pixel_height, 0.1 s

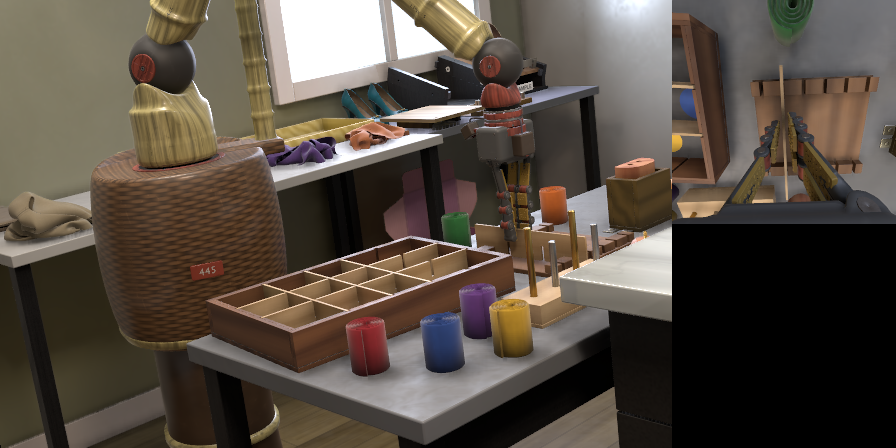R 243 440 1687, 0 100 0, 76 0 65, 13. Camera 498, -3 23 97, 99 14 0

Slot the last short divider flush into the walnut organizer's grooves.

R515232049500500500500
